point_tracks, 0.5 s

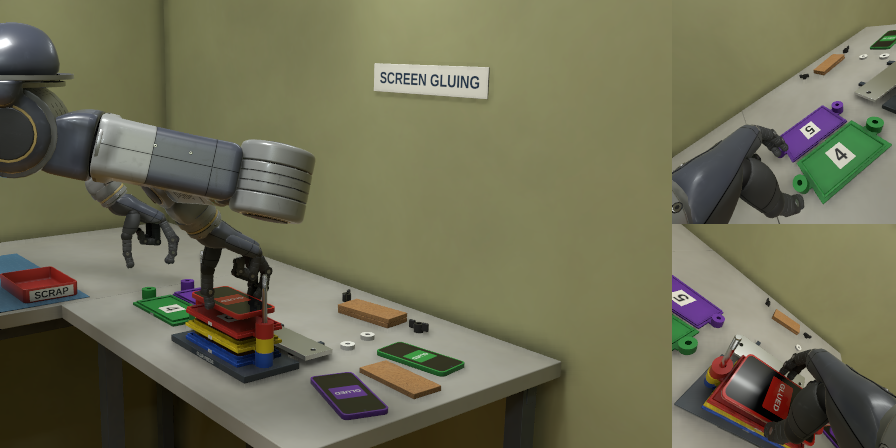R -168 117 1362, 0 98 21, 80 -13 58, 68, tips 13 3 124, 24 85 126, 6 87 125, -10 43 56, -22 42 51. L -372 70 1668, 9 100 2, -88 9 -47, 64, tips 15 -7 125, 24 -86 126, 7 -86 126, -10 -40 66, -21 -39 60. Base. Camera 500, 2 -98 -20
0: (230.3, 223.0, 1.336)
1: (208.6, 299.5, 1.336)
2: (255.4, 289.9, 1.387)
3: (0.013, 0.003, 0.124)
4: (0.024, 0.085, 0.126)
5: (0.006, 0.087, 0.125)
6: (-0.010, 0.043, 0.056)
7: (-0.022, 0.042, 0.051)
10: (143.6, 198.4, 1.665)
11: (128.3, 260.4, 1.648)
12: (169.5, 255.9, 1.687)
13: (0.015, -0.007, 0.125)
14: (0.024, -0.086, 0.126)
15: (0.007, -0.086, 0.126)
16: (-0.010, -0.040, 0.066)
17: (-0.021, -0.039, 0.060)
base: (0.000, 0.000, 0.000)

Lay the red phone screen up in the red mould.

0: (230.5, 233.8, 1.341)
1: (212.6, 309.2, 1.345)
2: (251.9, 300.8, 1.388)
3: (0.013, 0.004, 0.124)
6: (-0.011, 0.042, 0.056)
10: (143.5, 198.4, 1.665)
11: (128.3, 260.4, 1.648)
12: (169.3, 255.9, 1.687)
17: (-0.021, -0.039, 0.059)
